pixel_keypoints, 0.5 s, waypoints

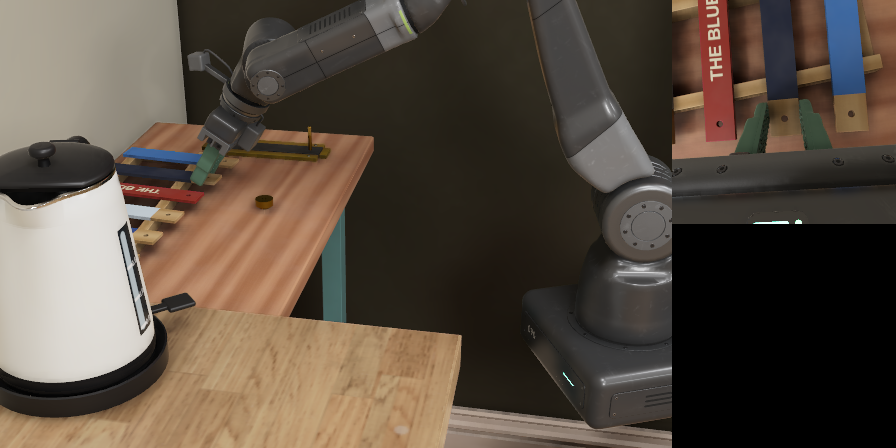R -196 -79 1513, -48 71 52, 30 -42 86, 30. Camera 620, -2 -90 -44

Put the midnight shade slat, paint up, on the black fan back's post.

R430277506393374515399367498
